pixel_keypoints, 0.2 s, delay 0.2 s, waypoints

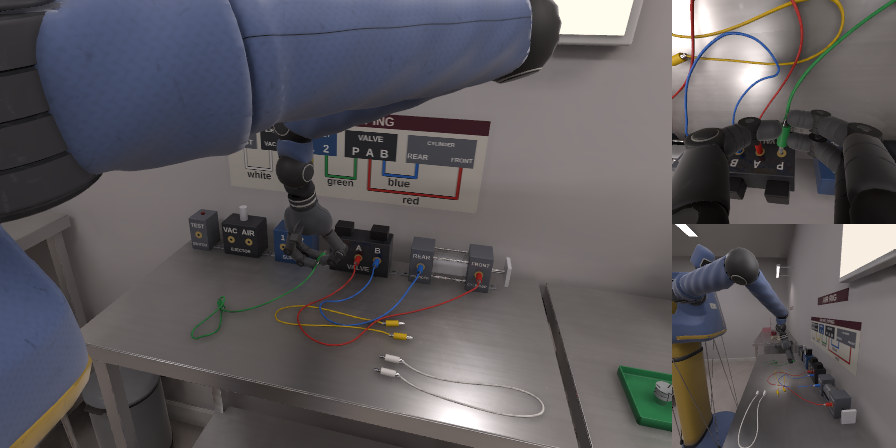R -39 92 1072, 17 77 62, -92 -10 37, 5, tips 0 -14 158, 15 12 159, -15 14 160. Base. Camera 636, 1 -90 -43

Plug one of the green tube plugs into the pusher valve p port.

R483501567498565542491566538t500508496i500494497m500491496 B500500500
